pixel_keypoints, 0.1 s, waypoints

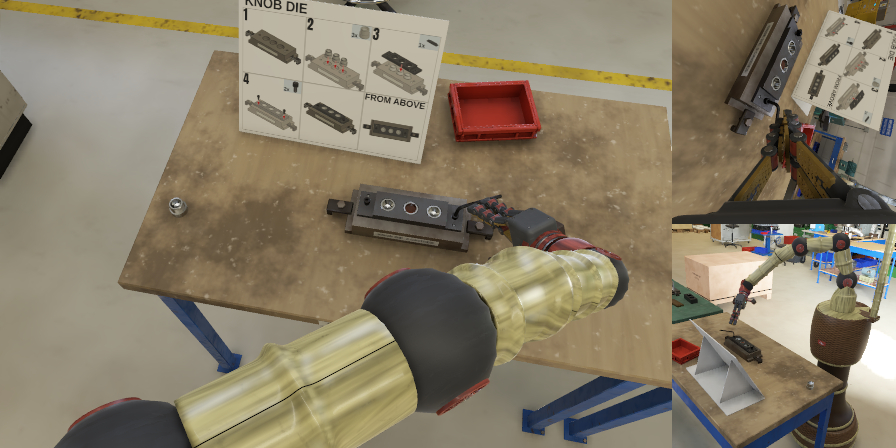R 268 -25 963, -30 -36 88, -33 -83 -45, 0. Base. Camera 968, -2 -47 -88

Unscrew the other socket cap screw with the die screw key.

R684495490647486498643468499 B500500500
